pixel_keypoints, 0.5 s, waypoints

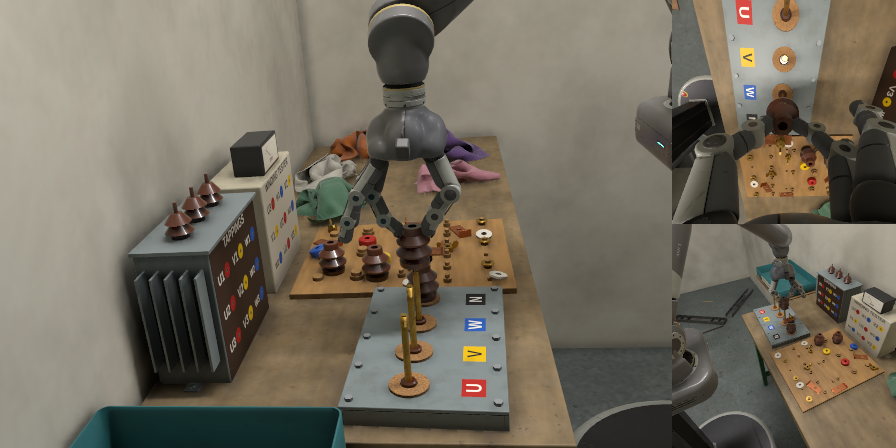R 111 -2 1025, 9 93 35, -98 1 21, 22, tips 0 -26 175, 30 94 177, 0 20 178, -30 95 176. Camera 573, -10 -93 -35

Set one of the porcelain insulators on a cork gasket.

R572444524586556524567555521t500514495i500500500m500479492r500500500
